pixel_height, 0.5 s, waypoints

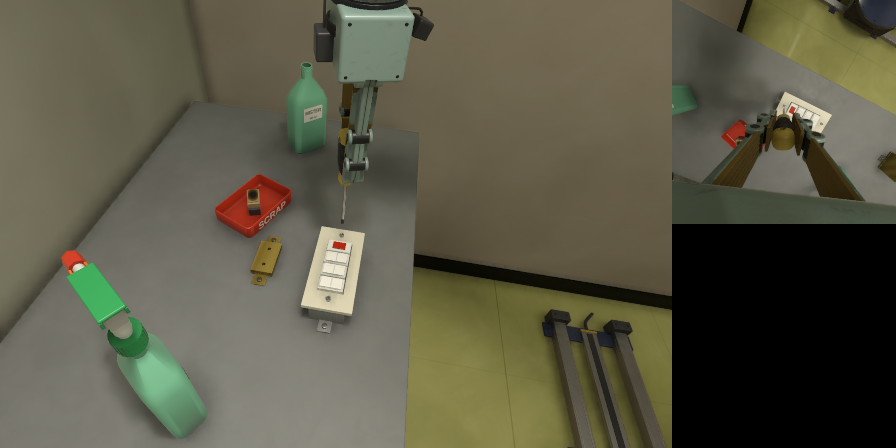R 45 394 497, 0 100 0, 14 0 -99, 31. Base. Camera 631, 4 74 67, 100 -5 0

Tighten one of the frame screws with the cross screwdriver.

R349159237500410500469 B500499500
